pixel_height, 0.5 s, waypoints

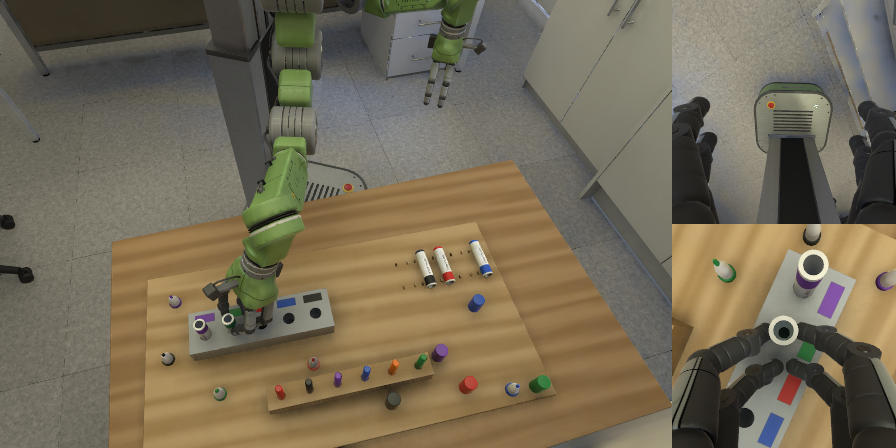R -163 757 285, -32 91 -25, -62 0 79, 16, tips 19 -16 147, 18 16 146, -18 9 144, -18 -9 144. L 290 752 950, 0 100 0, -26 0 -96, 126, tips 18 74 147, 18 -74 147, -18 -74 147, -18 74 147. Base. Camera 831, 2 84 55, 100 -2 0

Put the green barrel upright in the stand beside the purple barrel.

R239317075500500501501t500499500i500501500m500500500r500499500 L437083079500500500500 B500500500
